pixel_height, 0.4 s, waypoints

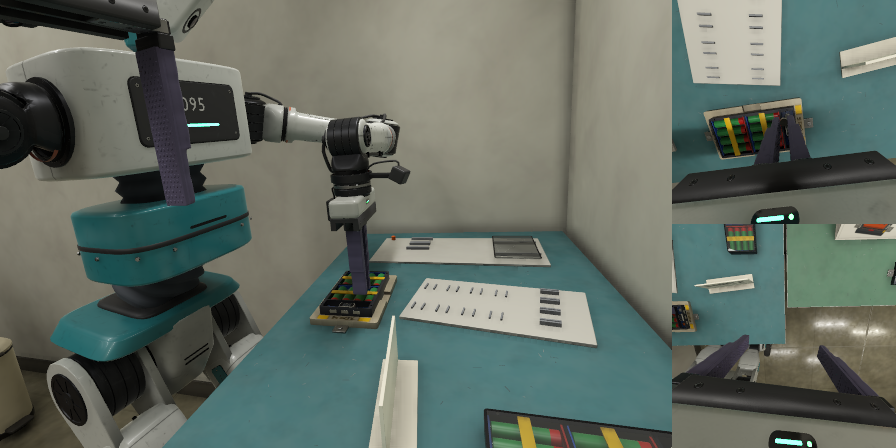R -166 31 247, 0 100 0, -46 0 -89, 128. L 19 265 631, 0 100 1, -31 1 -95, 14. Base. Camera 329, -2 23 97, 99 10 0

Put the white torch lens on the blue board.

R093207297 L359291054498499501496 B500500500
